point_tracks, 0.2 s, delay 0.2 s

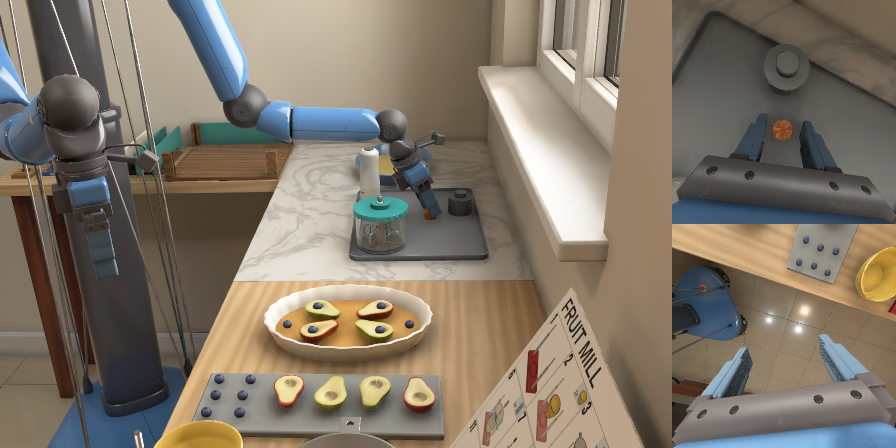R -338 45 1042, 7 92 39, 38 34 -86, 94. L 220 -41 1675, 46 78 43, 21 38 -90, 47. Base. Camera 671, -5 -92 -40
0: (84.1, 175.7, 0.995)
1: (97.5, 240.0, 1.091)
2: (105.4, 269.4, 0.993)
10: (408.7, 163.4, 1.623)
11: (434.7, 210.7, 1.645)
12: (425.2, 200.4, 1.705)
base: (0.000, 0.000, 0.000)

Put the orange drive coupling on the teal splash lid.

0: (84.0, 175.7, 0.996)
1: (97.4, 240.0, 1.091)
2: (105.3, 269.5, 0.993)
10: (410.3, 167.1, 1.627)
11: (435.7, 213.5, 1.652)
12: (427.4, 204.4, 1.705)
